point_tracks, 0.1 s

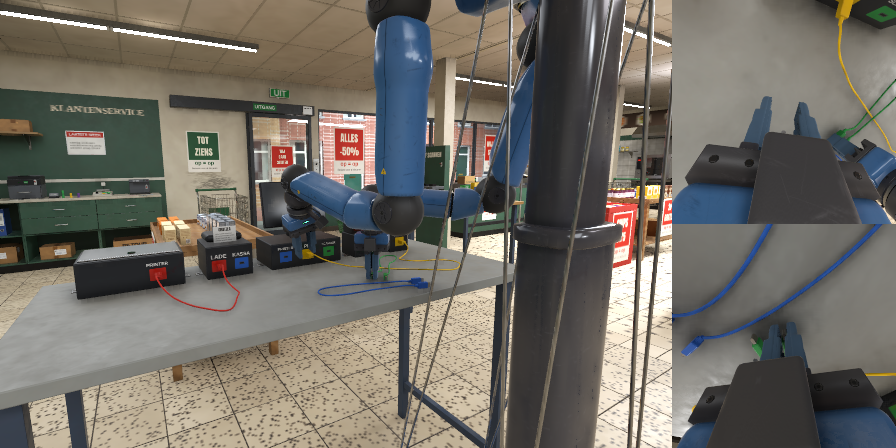R 105 146 1049, 2 99 15, -97 -2 25, 9. L -87 74 1026, 6 84 54, 84 -33 43, 32. Base. Camera 320, -1 -99 -15
0: (371.0, 232.7, 1.031)
1: (376.1, 273.5, 1.046)
2: (366.2, 273.0, 1.053)
10: (299.8, 213.2, 0.961)
11: (312.2, 245.8, 1.037)
12: (296.3, 252.4, 1.015)
base: (0.000, 0.000, 0.000)

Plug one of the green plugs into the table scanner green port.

0: (371.1, 226.9, 1.030)
1: (374.8, 267.8, 1.045)
2: (368.0, 267.4, 1.051)
10: (299.8, 213.1, 0.961)
11: (312.3, 245.8, 1.037)
12: (296.3, 252.4, 1.015)
